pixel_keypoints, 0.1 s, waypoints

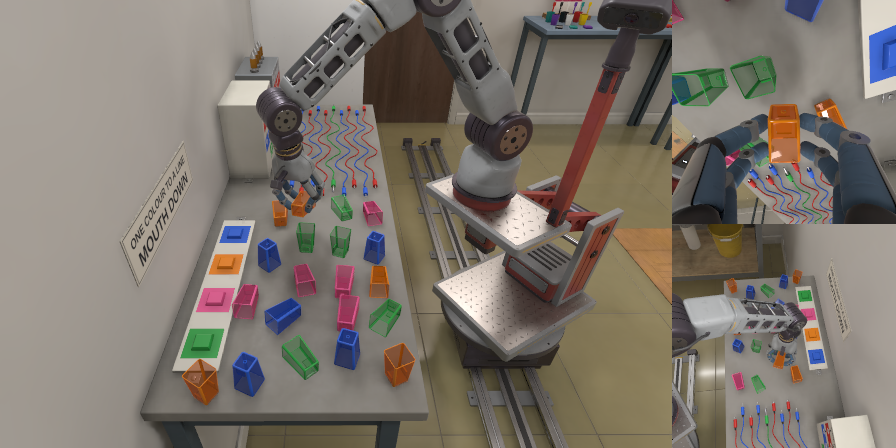R -84 -57 1030, 12 67 74, -94 -17 31, 30, tips 18 -23 147, 18 23 147, -18 25 147, -18 -25 147. Base. Camera 680, 0 -79 -61

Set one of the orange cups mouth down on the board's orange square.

R418384505431463430417465422t500505499i500493498m500492498r500508498 B500500500
